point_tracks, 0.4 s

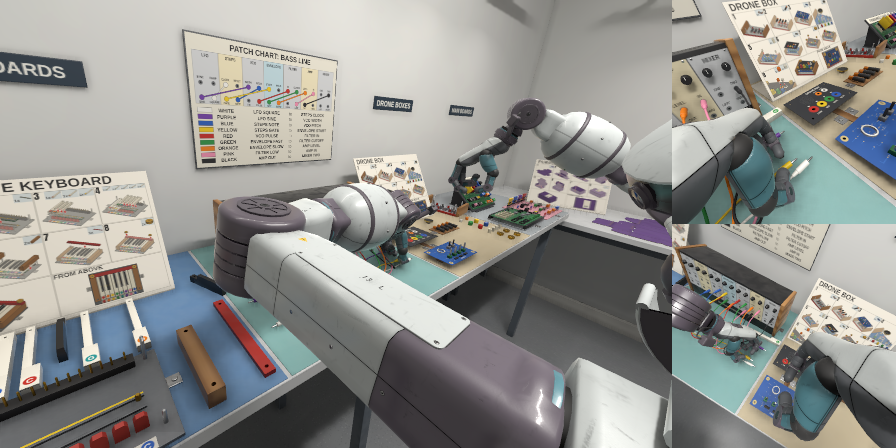R 405 -89 901, -5 99 10, -72 -10 69, 8, tips 24 38 133, 26 78 135, 9 54 93. L 197 112 966, 26 86 43, 35 33 -88, 8, tips 24 -38 133, 26 -79 136, 8 -54 93. Base. Camera 450, 7 -93 -36
0: (473.8, 152.4, 0.889)
1: (475.0, 193.3, 0.891)
2: (465.4, 193.0, 0.910)
3: (0.024, 0.038, 0.133)
4: (0.026, 0.078, 0.135)
5: (0.009, 0.054, 0.093)
10: (389.4, 225.8, 0.914)
11: (398.7, 259.9, 0.953)
12: (394.1, 256.1, 0.978)
13: (0.024, -0.038, 0.133)
14: (0.026, -0.079, 0.136)
15: (0.008, -0.054, 0.093)
base: (0.000, 0.000, 0.000)

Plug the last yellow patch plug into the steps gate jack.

0: (473.7, 152.4, 0.889)
1: (474.8, 193.3, 0.891)
2: (465.4, 193.0, 0.910)
4: (0.026, 0.079, 0.135)
5: (0.009, 0.054, 0.092)
10: (388.9, 229.2, 0.918)
11: (398.2, 262.9, 0.957)
12: (393.7, 259.2, 0.982)
14: (0.026, -0.078, 0.136)
